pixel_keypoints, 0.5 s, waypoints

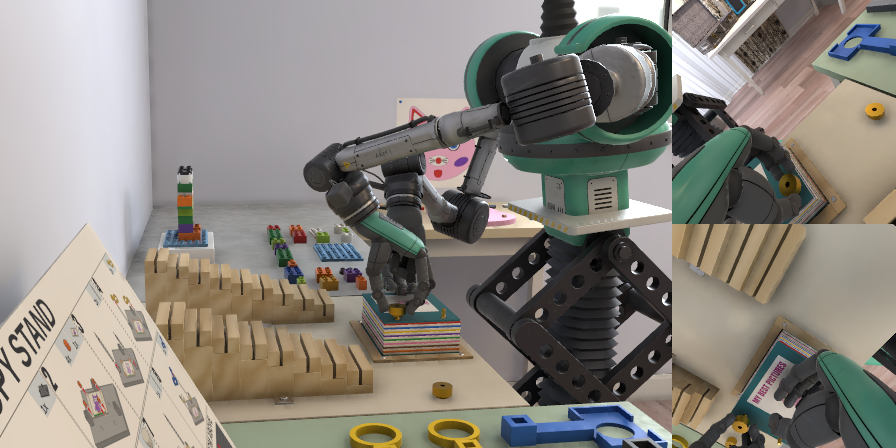R 96 84 1244, 1 50 -86, -7 86 50, 14, tips 15 32 124, 21 61 125, 4 61 125, -13 62 121, -28 64 110. L 90 116 1151, -2 99 17, -100 -3 3, 23, tips 15 -27 124, 24 -65 125, 5 -65 124, -10 -43 56, -22 -42 51. Base. Camera 391, 1 -98 -17

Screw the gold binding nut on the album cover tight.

R554524501561567500558597502t500501500i500500500m500507501r500500500 L563497499552624480569614517t500503500i500496500m500496500r500503508l501502505 B500500500
